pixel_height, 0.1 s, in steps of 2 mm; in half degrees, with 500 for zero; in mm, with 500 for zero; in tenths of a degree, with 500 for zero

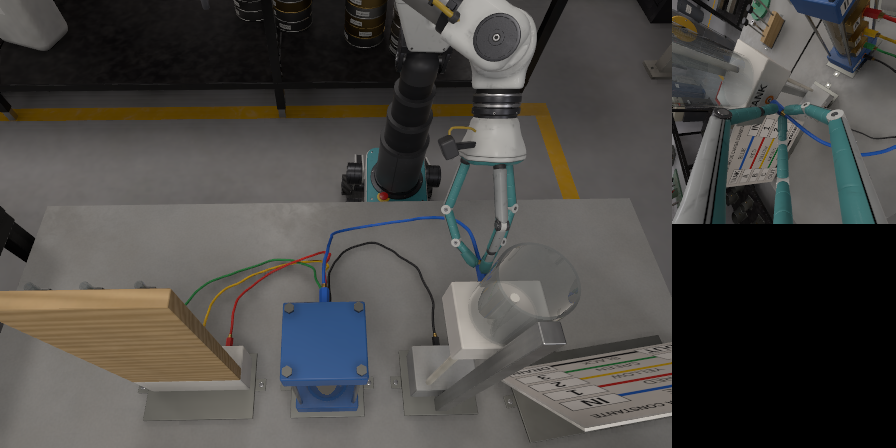R 212 572 268, 2 75 -67, -2 67 75, 9, tips 0 -17 200, 8 2 199, -8 2 198. Base. Camera 1738, 0 87 50, 100 0 0

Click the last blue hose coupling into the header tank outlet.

R481263581500500500501t500500499i484497494m517497494 B500500500
